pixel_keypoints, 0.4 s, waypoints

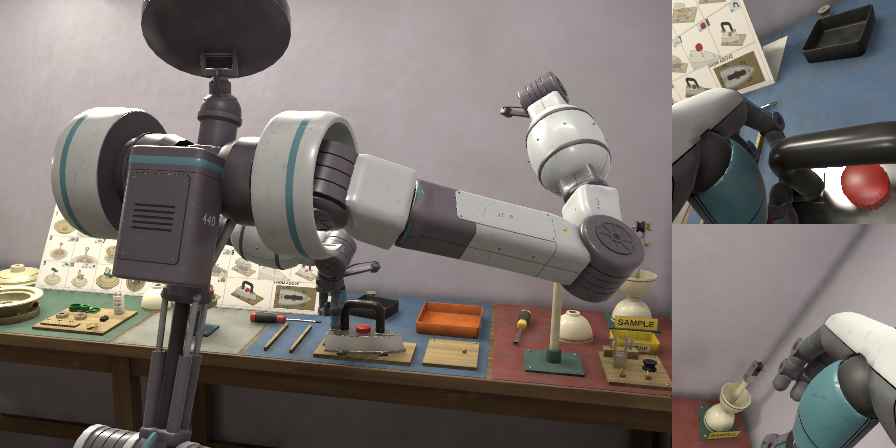R 561 -138 1665, 27 86 43, 68 -49 55, 46, tips 22 25 153, 34 91 155, 9 91 154. L -10 264 1811, -1 98 20, 24 19 -95, 0, tips 24 -44 134, 35 -66 135, 9 -54 86. Base. Camera 677, 0 -98 -20

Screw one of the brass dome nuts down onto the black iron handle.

R729342500729420502741403499t500500500i500500499m500500500 L495584501496654500494650500t502481491i495513493m500499498 B500500500
